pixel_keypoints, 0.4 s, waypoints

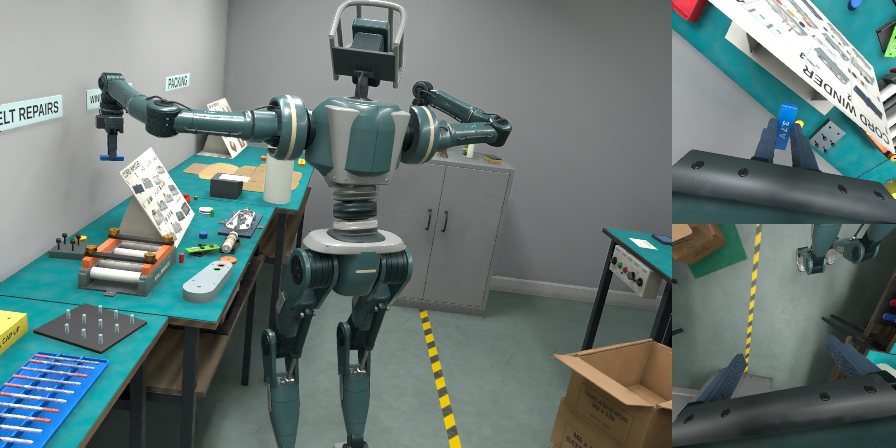R 282 -276 2094, -12 95 30, -92 1 -40, 110. L -678 -213 1745, -12 95 30, 48 32 -82, 20. Base. Camera 644, 12 -95 -30

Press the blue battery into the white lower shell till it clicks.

R581336500 L293319515292379516294376513 B500500500
